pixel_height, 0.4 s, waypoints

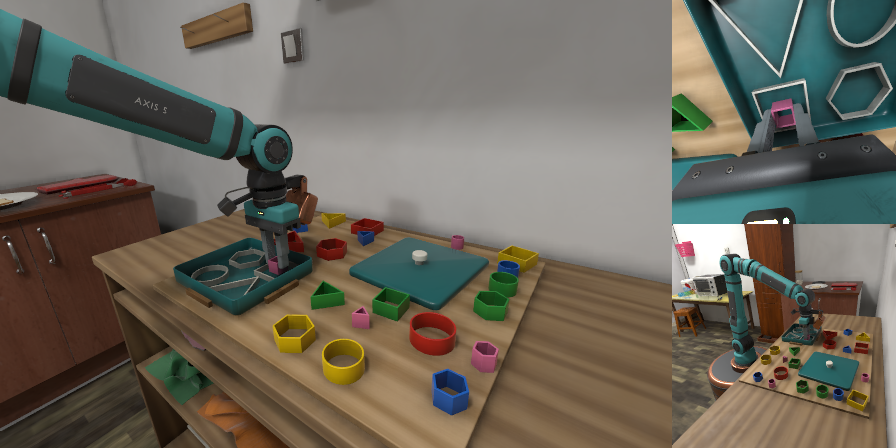R -135 291 608, 0 100 1, -78 0 62, 27. Base. Camera 340, -2 34 94, 100 5 0

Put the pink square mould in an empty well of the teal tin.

R276261042500500500496 B500500500
